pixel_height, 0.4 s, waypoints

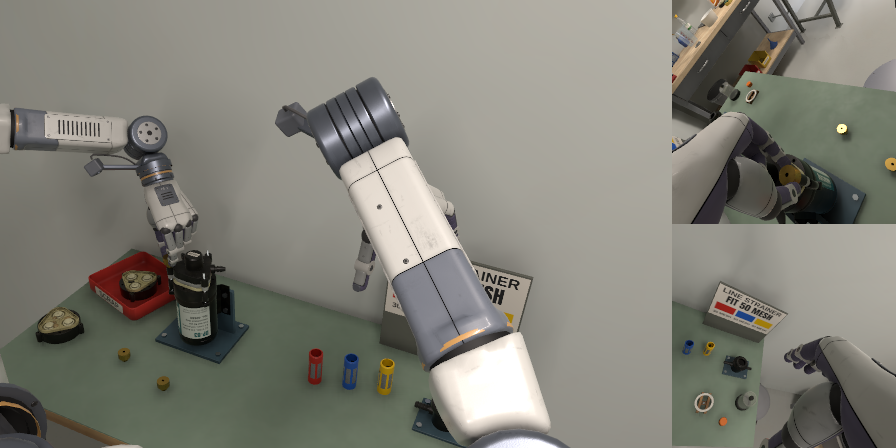R 90 402 592, 0 100 0, 67 0 74, 96, tips 15 -12 123, 21 106 124, 4 106 125, -13 107 122, -28 104 102. L -274 669 961, 1 100 0, -58 0 81, 7, tips 14 -31 124, 15 -62 125, 7 -45 62, -10 -43 56, -22 -42 51. Camera 875, 3 52 86, 100 -6 0

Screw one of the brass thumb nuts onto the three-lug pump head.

R393259474500500500500 L167255207500613501493t502488496i502511497m500500501r500500500l501500501
